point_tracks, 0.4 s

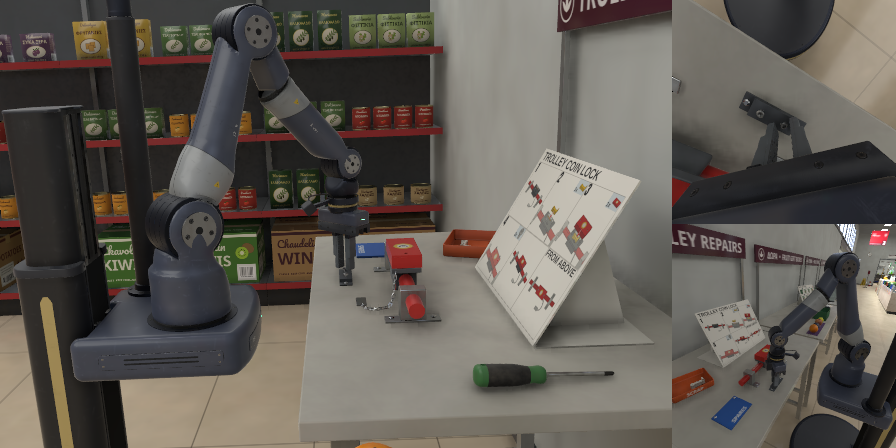R 20 86 1380, 4 97 23, -73 -13 67, 20. Base. Camera 432, -4 -97 -23
0: (342.0, 209.0, 1.352)
1: (350.7, 263.6, 1.367)
2: (337.4, 260.5, 1.393)
base: (0.000, 0.000, 0.000)

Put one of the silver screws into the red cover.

0: (341.8, 209.8, 1.352)
1: (347.2, 263.6, 1.373)
2: (340.4, 262.1, 1.387)
